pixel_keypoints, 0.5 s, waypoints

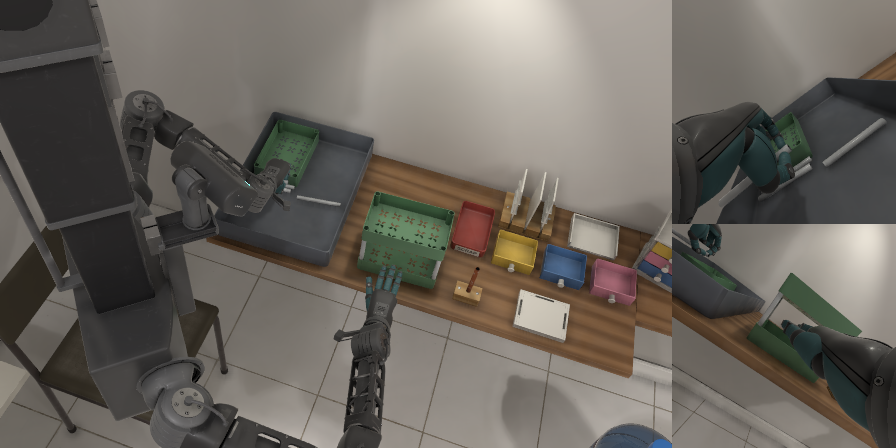R 113 216 1707, 9 19 98, 28 -95 15, 30, tips 55 104 75, 27 144 97, 5 153 102, -17 142 102. L -151 -121 1871, 5 25 97, -31 92 -22, 0, tips 19 -36 106, 19 -56 107, 7 -45 63, -10 -43 55. Base. Camera 1500, 6 -61 -79

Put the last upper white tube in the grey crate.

R551569547549586545554561543i500499501m500500500r500503496 L441442533443465531446452532t502485492i502514491m500500500r500501501 B500500500
